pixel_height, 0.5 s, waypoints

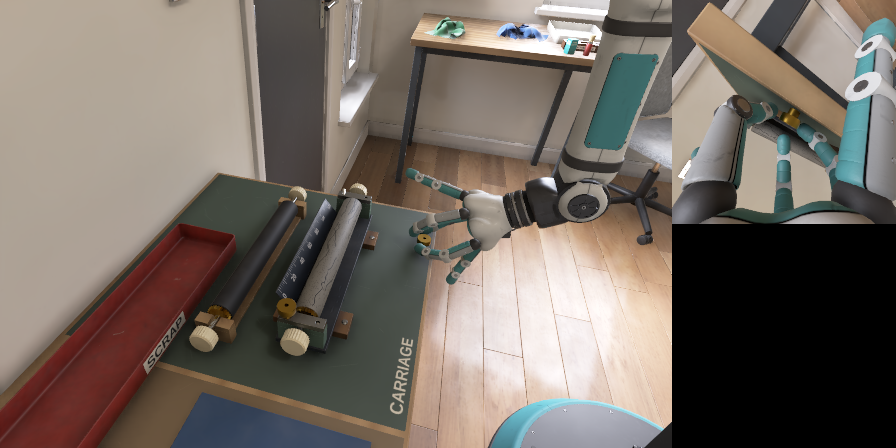R 175 470 579, -81 54 22, -41 -26 -87, 35, tips 0 -25 146, 108 -35 134, 15 21 147, -15 20 146, -108 -35 134. Base. Camera 495, 3 61 79, 100 -4 0

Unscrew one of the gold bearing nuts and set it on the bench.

R434224051500500500501t500500500i504498496m500500500r500500500l496498496 B500500500
